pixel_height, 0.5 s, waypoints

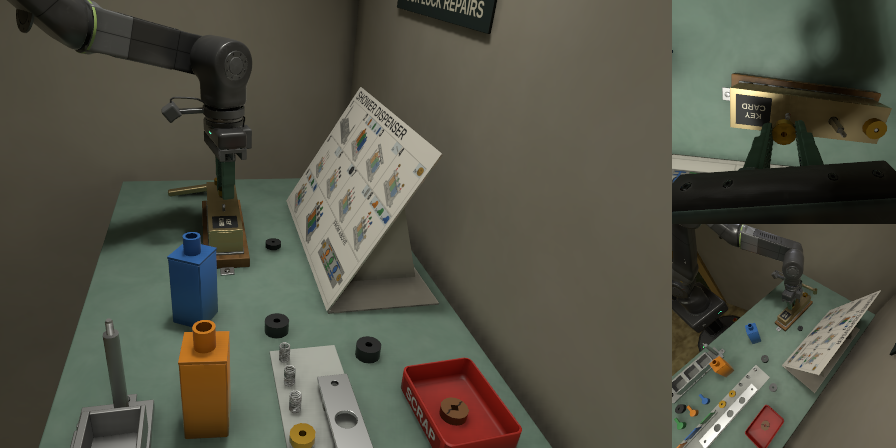R -172 383 874, 0 100 0, -44 0 90, 25. Camera 498, 3 45 89, 100 -8 0

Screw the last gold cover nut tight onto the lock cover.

R222193102500483501475
